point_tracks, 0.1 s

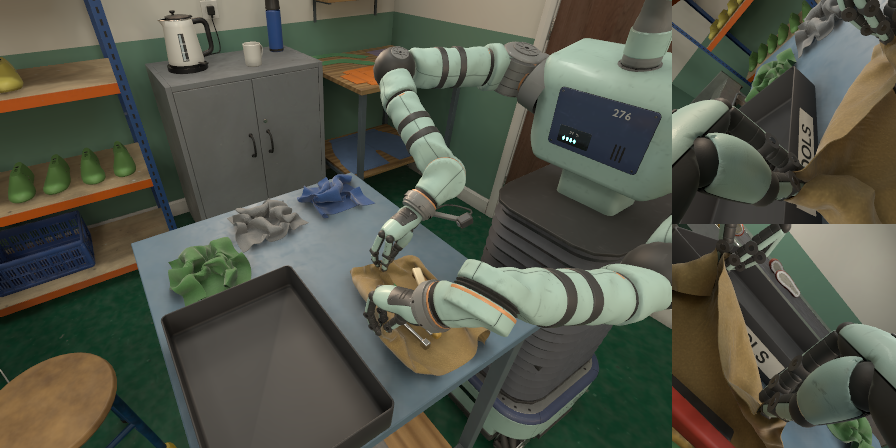R 91 77 711, -28 87 42, -76 7 -65, 0, tips 12 36 105, 18 40 105, 1 41 106. L 72 159 582, -14 72 68, 82 46 -33, 0, tips 10 -35 105, 18 -39 105, 4 -40 106. Base. Camera 576, -1 -80 -60
0: (405.2, 207.6, 0.661)
1: (386.3, 262.7, 0.718)
2: (379.2, 264.2, 0.705)
3: (0.012, 0.036, 0.105)
4: (0.018, 0.040, 0.105)
5: (0.001, 0.041, 0.106)
10: (401.2, 276.7, 0.501)
11: (387.1, 328.7, 0.579)
12: (375.9, 321.6, 0.586)
13: (0.010, -0.035, 0.105)
14: (0.018, -0.039, 0.105)
15: (0.004, -0.040, 0.106)
base: (0.000, 0.000, 0.000)

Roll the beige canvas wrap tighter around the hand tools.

0: (391.2, 203.9, 0.653)
1: (376.8, 259.8, 0.712)
2: (369.6, 262.0, 0.699)
3: (0.015, 0.058, 0.095)
4: (0.016, 0.025, 0.097)
5: (0.004, 0.032, 0.101)
10: (401.2, 276.7, 0.501)
11: (387.1, 328.7, 0.579)
12: (376.0, 321.7, 0.586)
13: (0.015, -0.058, 0.095)
14: (0.015, -0.025, 0.097)
15: (0.004, -0.032, 0.101)
